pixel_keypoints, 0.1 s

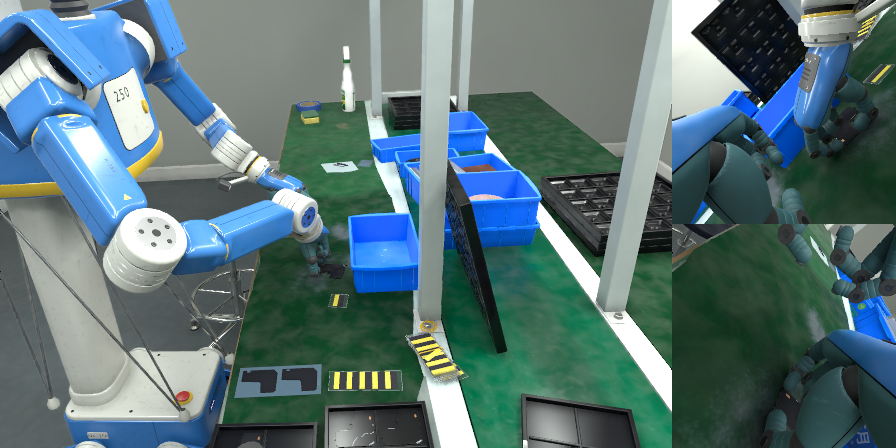R -33 100 1233, 19 89 42, 23 -46 86, 14, tips 17 27 107, 18 67 107, 6 45 64. L -85 -4 1280, 30 88 38, -92 16 37, 18, tips 17 -24 107, 17 -70 107, 6 -44 74. Base. Camera 1345, -5 -89 -46

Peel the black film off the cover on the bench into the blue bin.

R465494504475569509478562499t501509496i502490496m500500500 L445425500456497499469494501t500500500i500500500m500500501 B500500500
